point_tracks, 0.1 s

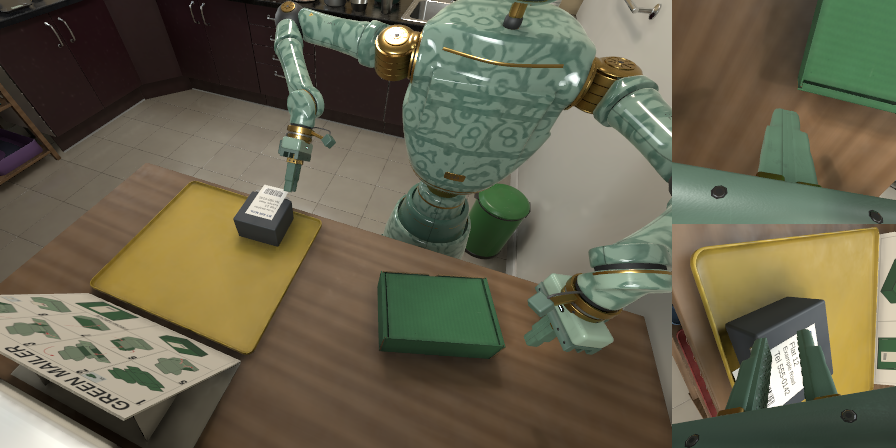R -119 -97 825, -21 96 18, -20 14 -97, 23. L 351 203 560, -15 69 71, 6 -71 70, 0. Base. Camera 702, 2 -64 -77
0: (298.1, 139.6, 0.803)
1: (292.3, 185.8, 0.846)
2: (286.7, 186.2, 0.804)
10: (580.4, 303.0, 0.475)
11: (530.9, 332.2, 0.567)
12: (535.2, 343.1, 0.553)
base: (0.000, 0.000, 0.000)

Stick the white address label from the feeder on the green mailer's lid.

0: (291.8, 130.1, 0.854)
1: (285.2, 174.6, 0.887)
2: (279.4, 172.9, 0.844)
10: (580.4, 303.1, 0.475)
11: (530.9, 332.3, 0.567)
12: (535.3, 343.2, 0.553)
